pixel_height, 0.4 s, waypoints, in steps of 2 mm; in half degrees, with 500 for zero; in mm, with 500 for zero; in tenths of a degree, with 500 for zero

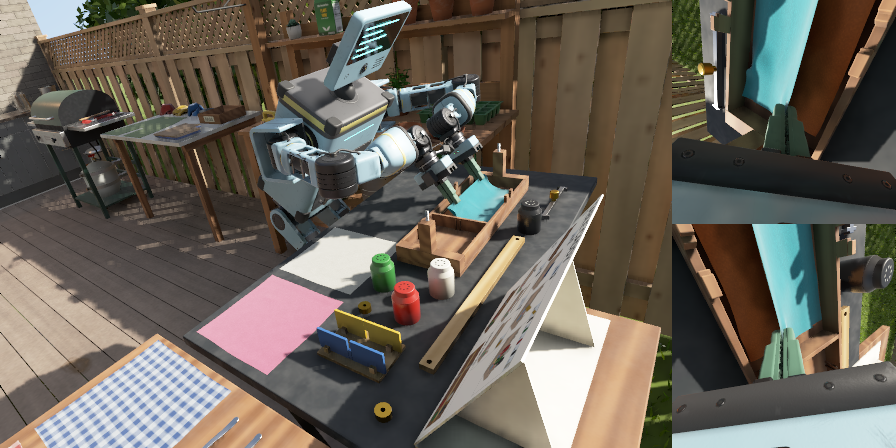R 251 557 1091, 45 82 -36, 64 -58 -51, 2. L 362 558 1228, 45 82 -35, -65 57 51, 2. Base. Camera 1425, -8 47 88, 99 17 0

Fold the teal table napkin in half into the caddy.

R448202429500500500498 L473178428501500500499
